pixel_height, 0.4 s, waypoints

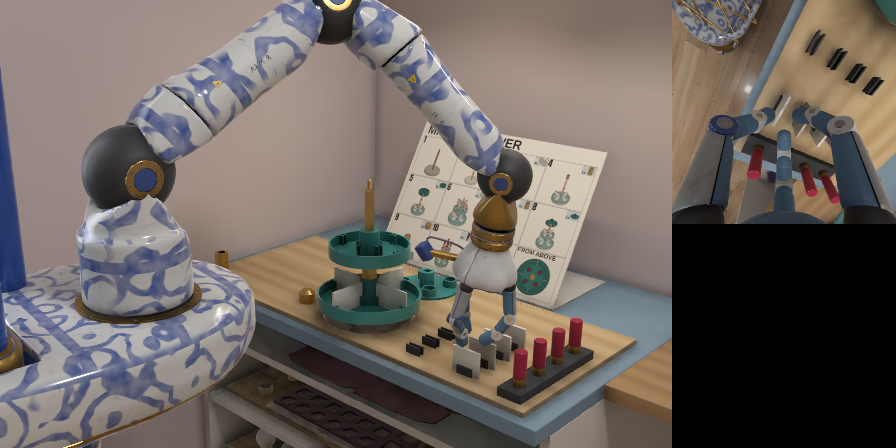R 198 548 1172, -12 99 12, 71 0 71, 24, tips 0 -20 147, 17 10 147, -17 10 147. Camera 626, 0 31 95, 100 0 0

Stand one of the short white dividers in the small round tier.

R470349050500500500501t500500500i500500500m500500500
